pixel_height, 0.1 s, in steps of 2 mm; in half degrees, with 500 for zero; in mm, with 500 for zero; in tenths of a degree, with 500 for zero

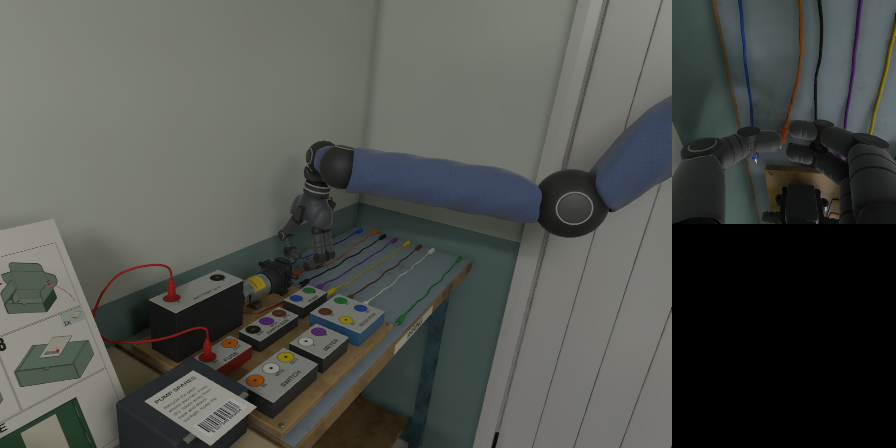R -48 456 997, -14 99 1, 77 12 -62, 5, tips 0 -14 154, 15 14 157, -15 14 157. Base. Camera 1304, 3 33 94, 100 -8 0

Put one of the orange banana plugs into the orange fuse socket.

R298265422500519495511t500494504i500505503m500505503 B500500500
